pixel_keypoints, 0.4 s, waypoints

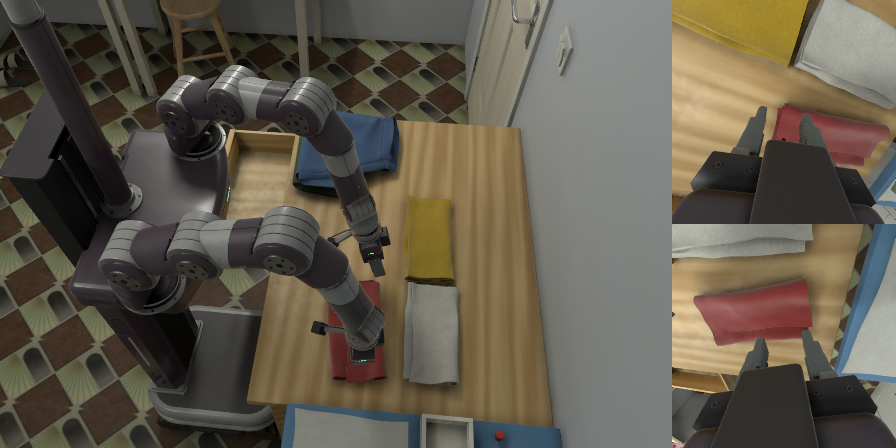R 51 274 1285, -1 40 91, 5 91 -40, 50. L 103 95 1439, 25 61 76, 9 76 -64, 48. Base. Camera 2140, -1 -57 -83

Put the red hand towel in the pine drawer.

R525664500 L525518507532577510528544508
